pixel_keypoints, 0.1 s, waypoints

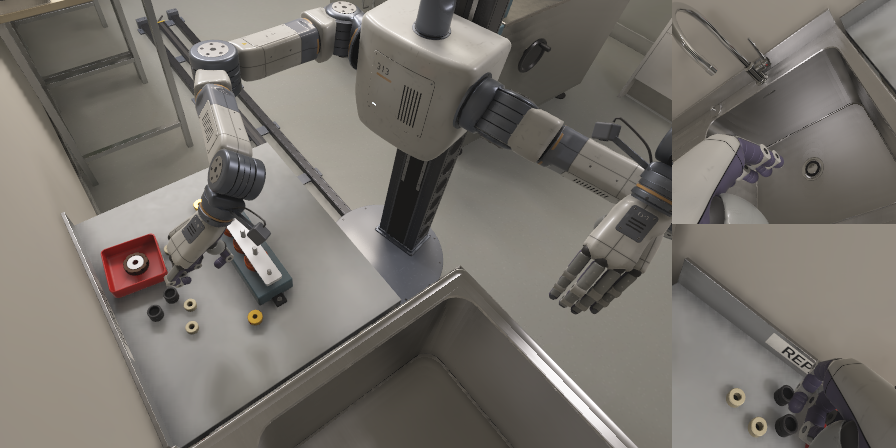R -243 93 805, -5 58 81, -82 45 -37, 28, tips 16 17 107, 16 77 108, 6 43 74, -10 41 66, -22 39 60. L 365 70 665, -5 58 81, 67 -58 46, 96, tips 15 12 123, 21 -106 124, 4 -106 125, -13 -107 122, -28 -104 102. Base. Camera 1673, 5 -58 -81

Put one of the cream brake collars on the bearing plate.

R354520501382563502355585500t501496508i500507510m499501512r500500500l500500500 L784499500 B500499500
